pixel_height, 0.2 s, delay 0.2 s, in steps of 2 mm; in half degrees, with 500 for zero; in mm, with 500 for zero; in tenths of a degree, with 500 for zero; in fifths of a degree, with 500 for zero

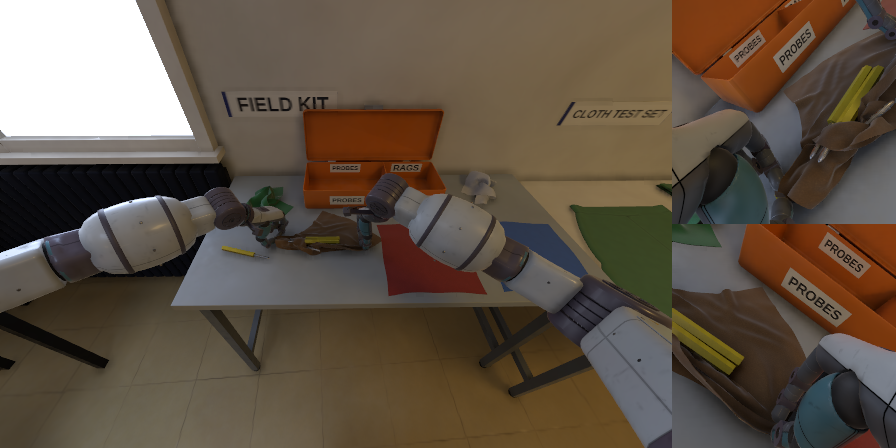R 96 607 517, 1 97 -24, -9 24 97, 0, tips 21 48 153, 29 67 153, 6 67 154. L -207 625 549, 0 100 0, -48 0 -88, 3, tips 24 -41 133, 27 -71 135, 9 -56 79. Base. Head 0 45. Camera 1448, 0 71 71, 100 0 0

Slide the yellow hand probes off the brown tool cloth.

R364239427501500500506t500496501i500506501m500504501 L275238411500500500498t500496499i501504498m500500500 B500500500
